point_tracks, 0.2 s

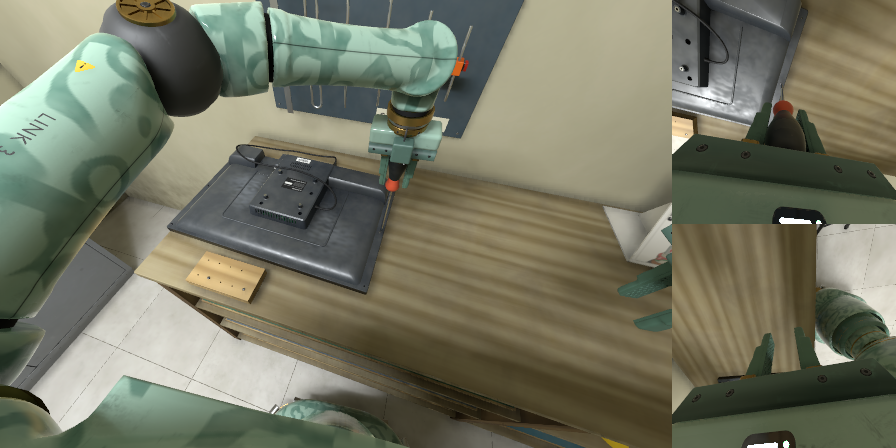R 370 98 295, -1 61 79, -20 78 -60, 30. L 117 -90 492, 3 58 82, 97 18 -16, 35. Base. Head 11 53. Camera 1262, 0 -60 -80
0: (791.9, 254.3, 0.199)
1: (632.4, 285.6, 0.310)
2: (655.4, 326.3, 0.280)
10: (405.9, 123.6, 0.394)
11: (407.3, 180.1, 0.487)
12: (379.8, 175.9, 0.496)
base: (0.000, 0.000, 0.000)
head: (0.200, 0.921)

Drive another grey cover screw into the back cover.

0: (792.0, 254.5, 0.199)
1: (632.4, 285.7, 0.309)
2: (655.4, 326.5, 0.280)
10: (407.4, 123.6, 0.393)
11: (397.8, 176.7, 0.493)
12: (388.6, 178.8, 0.490)
